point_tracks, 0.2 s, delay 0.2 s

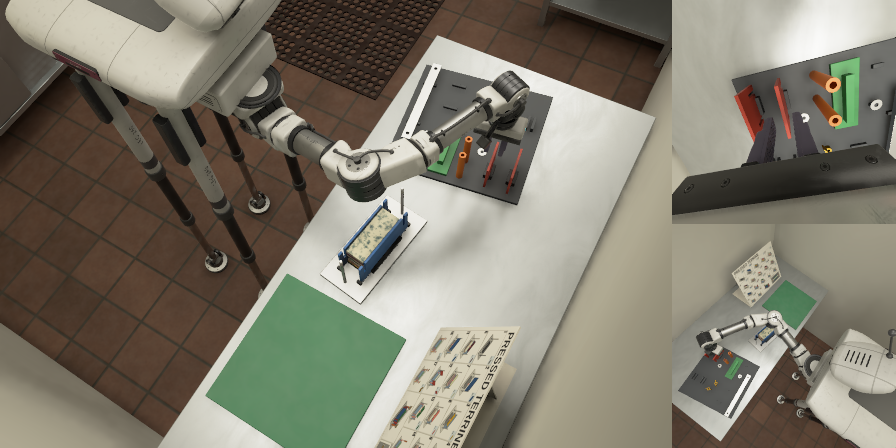R 389 -185 1492, 9 44 89, -92 -32 25, 24. Base. Camera 1416, -9 -44 -89
0: (500.9, 118.5, 1.385)
1: (502.1, 150.2, 1.486)
2: (484.5, 145.1, 1.497)
base: (0.000, 0.000, 0.000)

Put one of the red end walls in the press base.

0: (501.5, 117.9, 1.389)
1: (503.1, 149.8, 1.490)
2: (485.5, 144.8, 1.501)
